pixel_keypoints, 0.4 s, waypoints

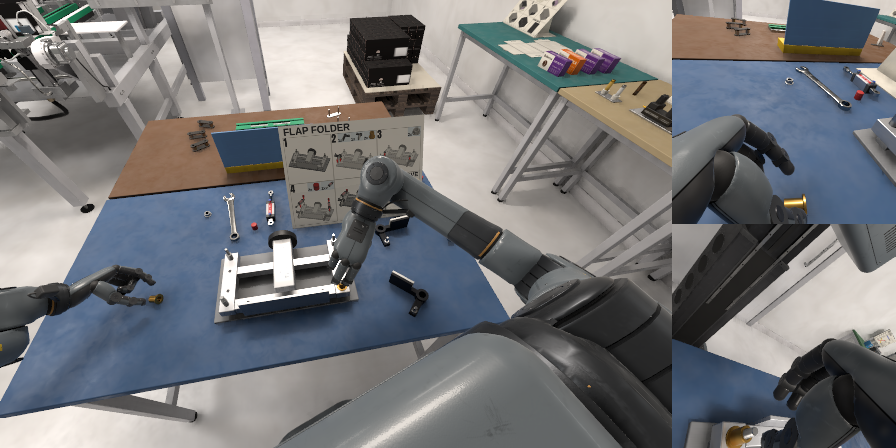R 21 104 596, -25 63 73, -35 65 -68, 31, tips 17 23 124, 26 70 125, 6 71 125, -13 40 66. L -477 167 658, 67 48 56, 16 65 -74, 20, tips 17 -21 124, 26 -72 125, 6 -44 75, -13 -40 67. Base. Head -27 50. Camera 657, 0 -64 -77

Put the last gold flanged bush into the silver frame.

R526521500513554504505583496t500500500i500500500m500501500r500500500 L260584534312618535318601525t500500500i500499499m500500500r500500499
